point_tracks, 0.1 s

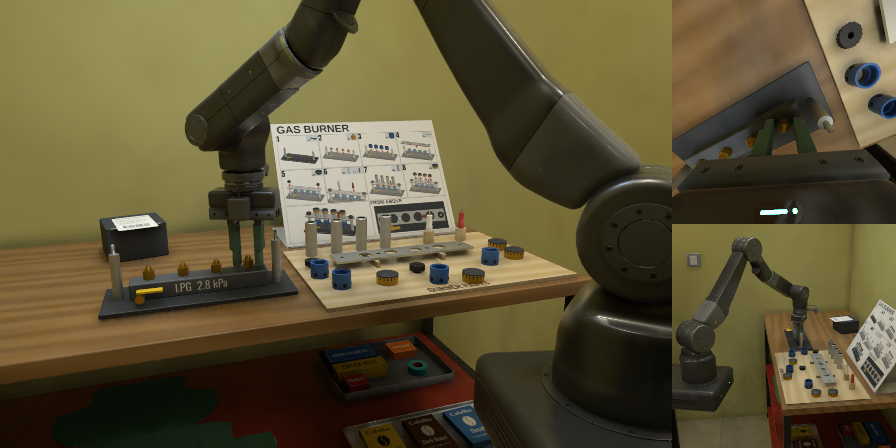R -151 59 879, 1 97 24, 99 1 -11, 27. Base. Camera 325, -1 -97 -24
0: (243.2, 188.6, 0.850)
1: (233.8, 257.1, 0.882)
2: (260.5, 257.6, 0.877)
base: (0.000, 0.000, 0.000)

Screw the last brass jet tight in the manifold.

0: (243.5, 188.5, 0.851)
1: (233.6, 258.9, 0.872)
2: (260.9, 255.6, 0.888)
